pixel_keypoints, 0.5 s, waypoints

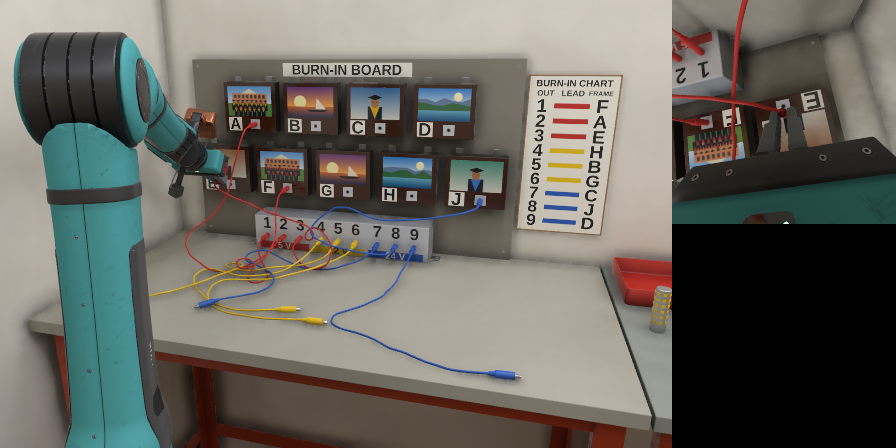R -278 -108 1358, 25 29 92, -96 -8 28, 10. Camera 1277, -1 -95 -30

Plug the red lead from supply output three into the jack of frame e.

R359401500388431501380430499
